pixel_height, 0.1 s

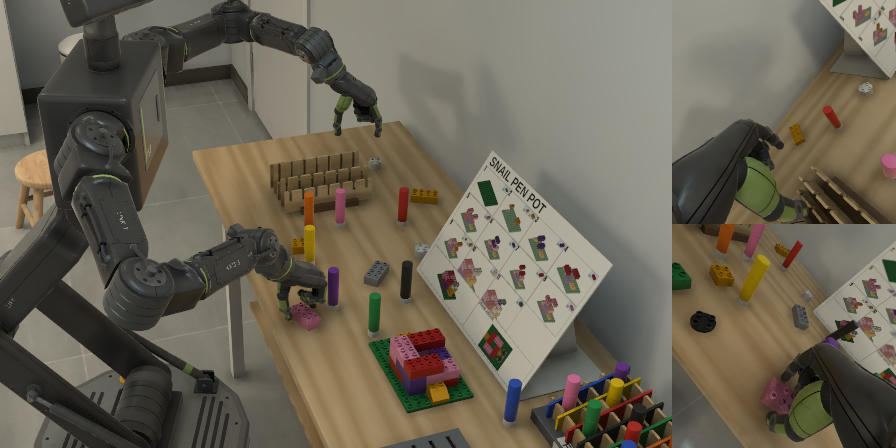R -51 1120 1432, 1 100 -1, 79 0 62, 27, tips 15 18 124, 15 77 125, 6 43 74, -10 40 66, -22 39 59. L 65 960 1882, -1 100 0, -100 -1 5, 50, tips 15 -3 125, 15 -92 125, 7 -44 74, -10 -41 66, -21 -39 60. Base. Camera 1143, 1 54 84, 100 -2 0

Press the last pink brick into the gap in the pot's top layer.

R300307022500500500499t500500500i500500500m500500500r500500500l500500500 L357130183500500500500t500500500i500499500m500500500l499500500 B500500500
